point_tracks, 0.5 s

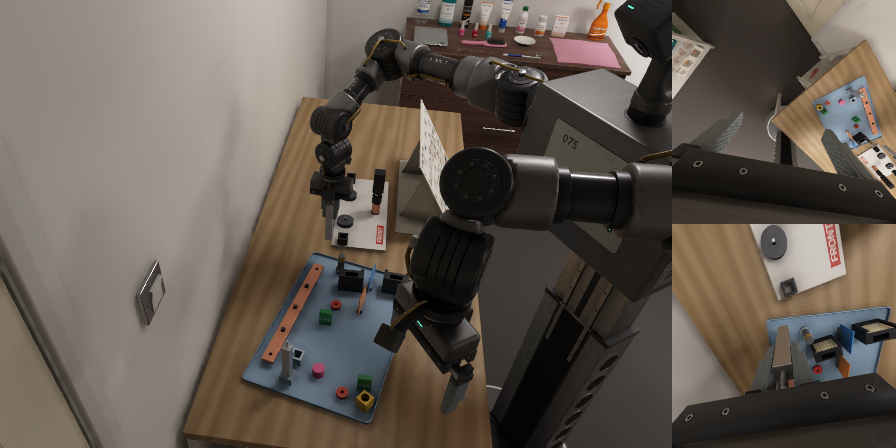R -17 -31 1533, -5 75 66, 97 19 -14, 19. L 115 191 723, -5 75 66, -46 -60 65, 110. Base. Camera 1952, 5 -75 -66
0: (331.1, 177.8, 1.454)
1: (322.3, 210.7, 1.536)
2: (335.9, 213.3, 1.530)
10: (437.0, 307.8, 0.644)
11: (395.7, 330.5, 0.766)
12: (450.8, 406.3, 0.681)
base: (0.000, 0.000, 0.000)

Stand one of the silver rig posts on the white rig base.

0: (341.8, 148.7, 1.568)
1: (334.7, 181.1, 1.649)
2: (344.2, 182.7, 1.645)
10: (436.9, 307.7, 0.644)
11: (395.6, 330.5, 0.766)
12: (450.7, 406.3, 0.681)
